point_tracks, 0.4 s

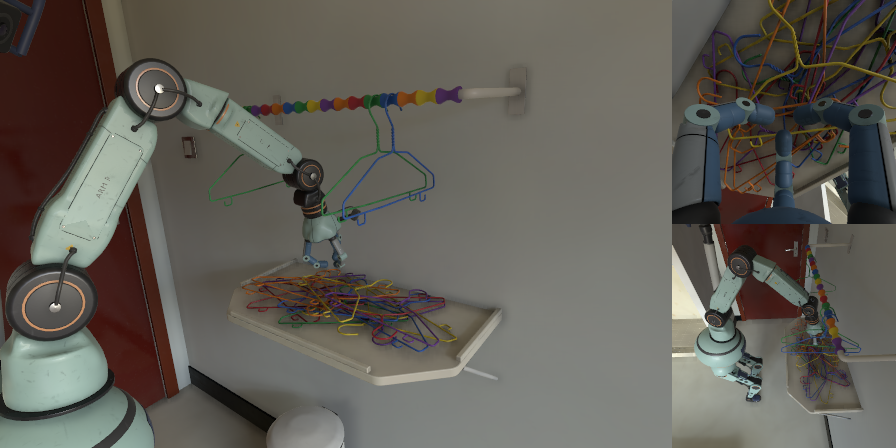R -7 102 1039, 27 86 43, -38 51 -77, 22, tips 0 -19 133, 16 10 133, -17 9 133. Base. Camera 490, -7 -96 -27
0: (318.5, 222.5, 0.987)
1: (335.4, 258.4, 1.055)
2: (329.1, 268.0, 1.023)
3: (0.000, -0.019, 0.133)
4: (0.016, 0.010, 0.133)
5: (-0.017, 0.009, 0.133)
base: (0.000, 0.000, 0.000)

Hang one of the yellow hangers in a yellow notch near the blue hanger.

0: (324.5, 233.6, 1.027)
1: (340.1, 268.4, 1.093)
2: (332.3, 277.6, 1.063)
5: (-0.017, 0.010, 0.133)
